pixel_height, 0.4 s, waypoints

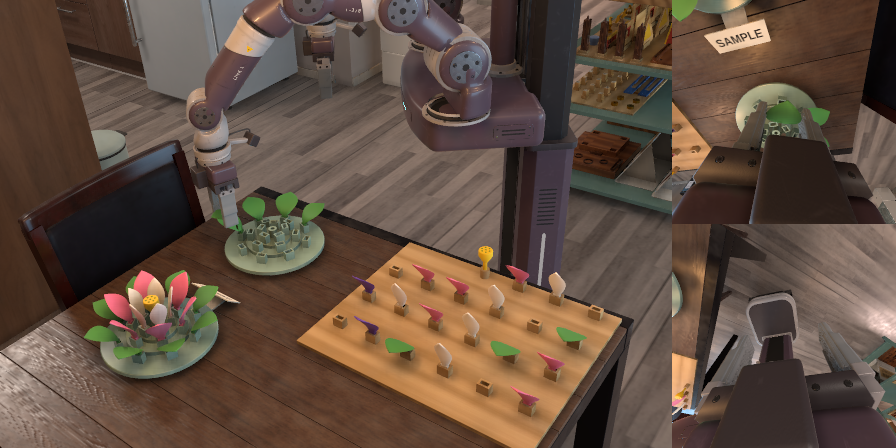R -70 660 1636, 0 100 0, 1 0 100, 94. L -274 752 1229, 1 100 -1, -49 1 87, 47. Base. Camera 872, -4 54 84, 100 7 0

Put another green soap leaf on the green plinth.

R326083212500500500500 L226226090500500500490 B500500500
